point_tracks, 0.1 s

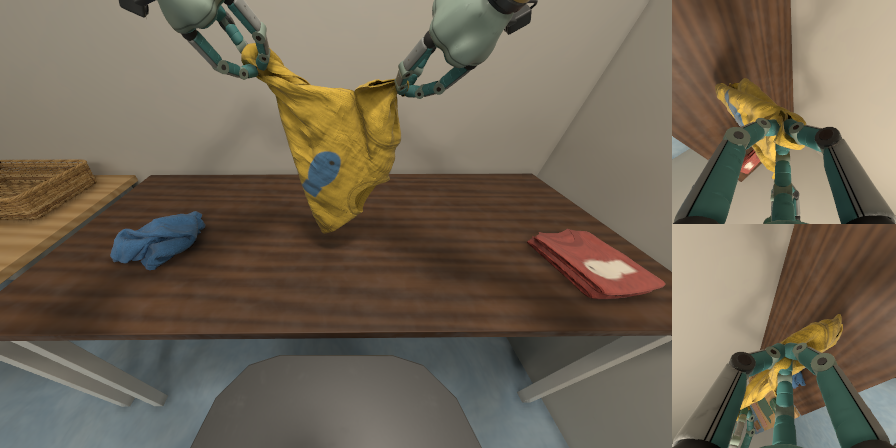R 124 -234 375, -32 8 94, -18 97 -15, 0, tips 0 -5 147, 5 4 148, -8 6 148. L -134 -261 360, 33 12 94, -41 -88 26, 3, tips 0 7 147, 7 -7 146, -10 -8 146. Base. Head 0 40. Camera 1292, 0 -76 -65
0: (474.2, 14.3, 0.262)
1: (409.9, 78.0, 0.377)
2: (408.3, 88.5, 0.374)
3: (0.000, -0.005, 0.147)
4: (0.005, 0.004, 0.148)
5: (-0.008, 0.006, 0.148)
10: (177.9, -26.6, 0.248)
11: (249.1, 55.7, 0.363)
12: (253.6, 65.7, 0.357)
13: (0.000, 0.007, 0.147)
14: (0.007, -0.007, 0.146)
15: (-0.010, -0.008, 0.146)
base: (0.000, 0.000, 0.000)
head: (0.000, 0.699)

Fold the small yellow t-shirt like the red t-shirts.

0: (485.4, -10.4, 0.250)
1: (416.8, 50.4, 0.369)
2: (413.6, 90.0, 0.358)
3: (0.000, 0.028, 0.121)
4: (-0.034, -0.019, 0.106)
5: (0.032, -0.018, 0.107)
10: (174.0, -17.7, 0.249)
11: (243.9, 53.2, 0.369)
12: (254.6, 80.5, 0.353)
13: (0.000, -0.026, 0.122)
14: (-0.029, 0.017, 0.110)
15: (0.025, 0.015, 0.112)
